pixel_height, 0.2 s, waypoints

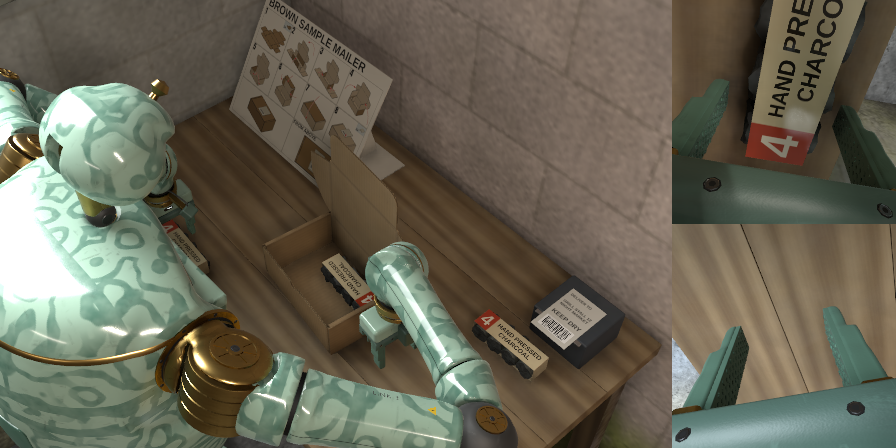R 57 1142 745, 1 100 1, 84 -2 54, 57. L -384 1260 1109, -1 100 0, -80 -1 -60, 78. Base. Camera 1283, -3 74 67, 100 4 0

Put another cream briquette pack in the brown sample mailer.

R396349141 L171236023500501500459 B500500500
